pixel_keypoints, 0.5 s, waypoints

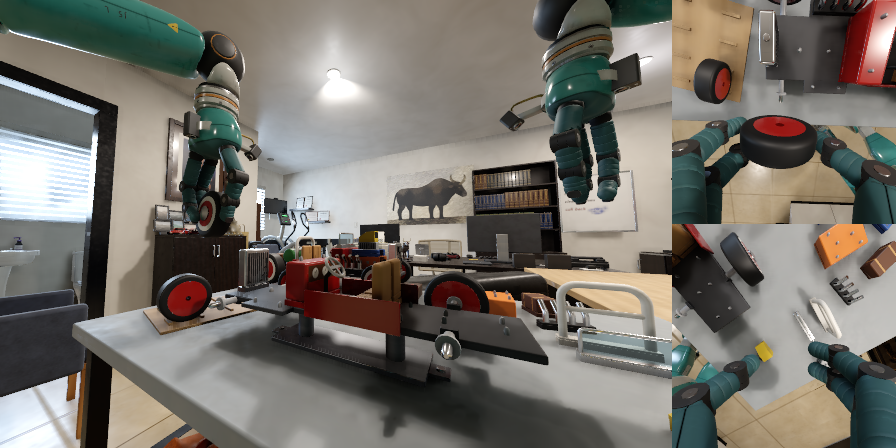R 297 -44 268, 0 100 -7, 87 3 49, 48, tips 0 -33 145, 12 32 147, -12 32 147. L -181 -16 328, -1 100 -7, 86 -3 -51, 51, tips 0 35 144, 12 -44 147, -12 -24 145. Base. Camera 154, 0 -100 7

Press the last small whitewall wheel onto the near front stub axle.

R738300500t500500500i500500500m500500500 L363478428371613436348605417t500465487i500544486m500506500 B500500500
